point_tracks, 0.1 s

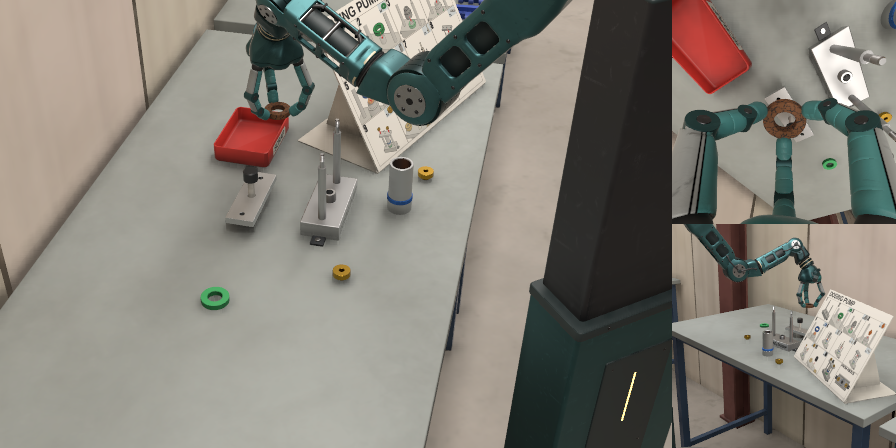R -103 -206 1714, 0 79 62, 27 59 -76, 41, tips 0 -28 152, 26 15 152, -24 14 152. Base. Camera 1075, 1 -79 -62
0: (273.5, 42.6, 1.640)
1: (272.1, 96.1, 1.737)
2: (279.9, 113.6, 1.691)
3: (0.000, -0.028, 0.152)
4: (0.026, 0.015, 0.152)
5: (-0.024, 0.014, 0.152)
base: (0.000, 0.000, 0.000)

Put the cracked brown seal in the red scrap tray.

0: (265.2, 31.3, 1.639)
1: (264.9, 87.4, 1.730)
2: (270.7, 100.4, 1.696)
3: (0.000, -0.017, 0.147)
4: (0.010, 0.006, 0.145)
5: (-0.009, 0.006, 0.146)
